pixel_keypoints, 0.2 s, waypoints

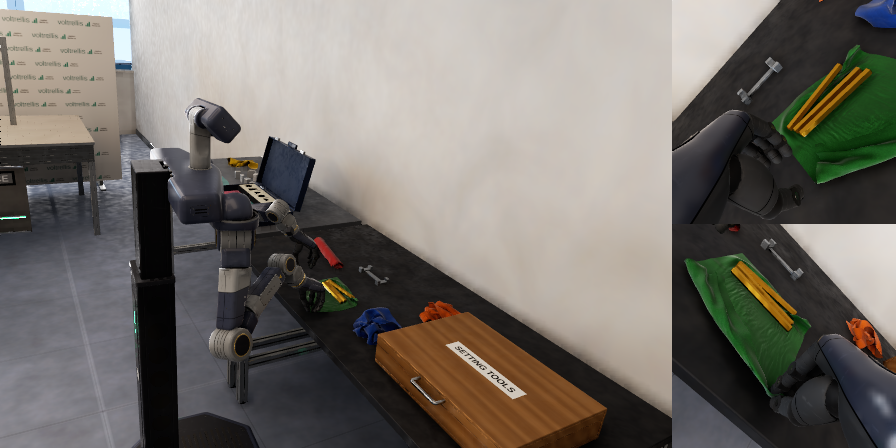R -87 281 1830, 1 92 40, 77 -26 58, 0, tips 14 38 125, 21 51 126, 4 49 126, -12 47 122, -28 49 109. L -119 153 2032, -10 94 34, -96 0 -29, 34, tips 15 -23 125, 21 -71 126, 4 -71 125, -12 -72 122, -28 -74 109. Base. Camera 1799, 8 -93 -35

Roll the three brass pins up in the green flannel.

R471576500469625498477620501t503522492i499488496m501493496r500500500l500500500 L470515500460559499476559501t500501500i501500501m500500500r500500499l500500500 B500500500
